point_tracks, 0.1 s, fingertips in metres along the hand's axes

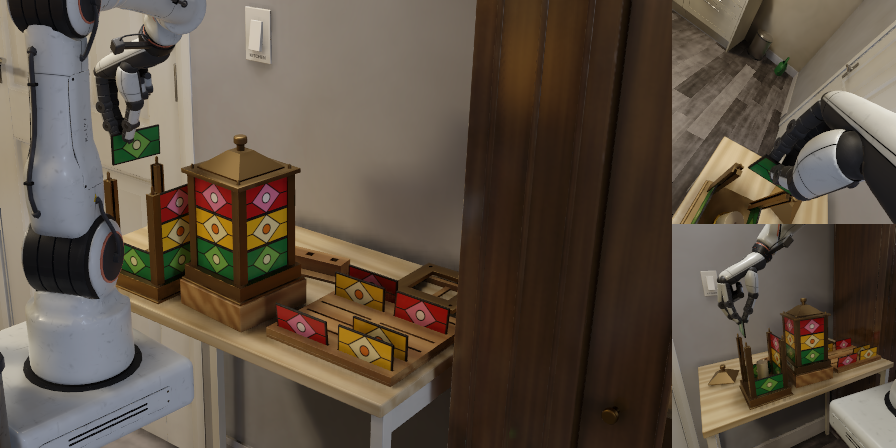R -392 -171 1888, -3 91 42, -74 -31 59, 0, tips 21 56 176, 34 77 178, 9 77 178, -14 60 80, -31 60 72. Base. Camera 850, 1 -93 -38
0: (119.4, 67.5, 1.837)
1: (126.4, 131.8, 1.882)
2: (119.7, 129.1, 1.894)
3 thumb: (0.021, 0.056, 0.176)
4 index: (0.034, 0.077, 0.178)
5 middle: (0.009, 0.077, 0.178)
6 ring: (-0.014, 0.060, 0.080)
7 little: (-0.031, 0.060, 0.072)
base: (0.000, 0.000, 0.000)

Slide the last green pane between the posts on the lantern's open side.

0: (116.7, 70.1, 1.837)
1: (122.6, 134.4, 1.882)
2: (115.5, 131.7, 1.893)
3 thumb: (0.023, 0.073, 0.170)
4 index: (0.032, 0.068, 0.175)
5 middle: (0.008, 0.068, 0.174)
6 ring: (-0.015, 0.060, 0.079)
